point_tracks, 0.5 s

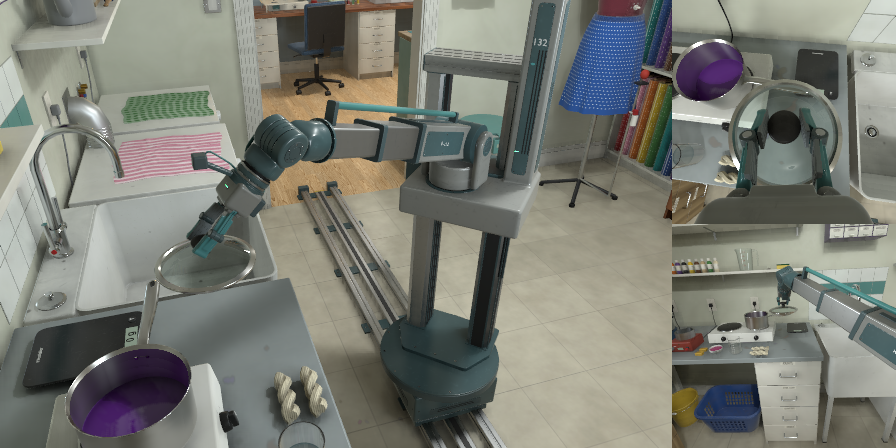R -240 31 932, -64 76 11, -42 -47 78, 39. Base. Camera 780, -2 -86 -51
0: (241.1, 188.2, 0.919)
1: (202.5, 248.9, 0.909)
2: (195.1, 232.3, 0.955)
base: (0.000, 0.000, 0.000)

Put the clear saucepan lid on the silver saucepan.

0: (201.2, 219.5, 0.797)
1: (155.2, 287.9, 0.791)
2: (150.5, 270.8, 0.828)
